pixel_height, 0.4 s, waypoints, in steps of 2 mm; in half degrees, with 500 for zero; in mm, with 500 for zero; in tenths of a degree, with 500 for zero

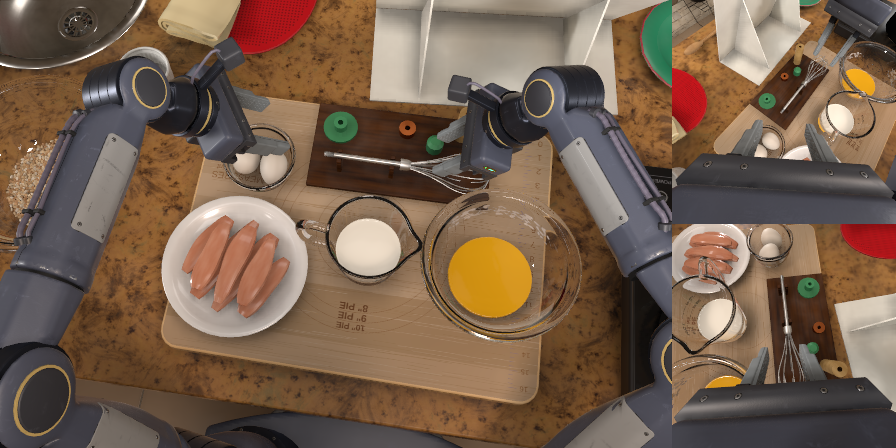R 137 855 408, -47 88 11, 18 -3 98, 43. L -106 775 412, 56 79 25, 40 0 -91, 60. Base. Camera 1914, -2 94 33, 100 2 0

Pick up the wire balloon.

R431142525496492496500 L267124570500500500500 B500500500
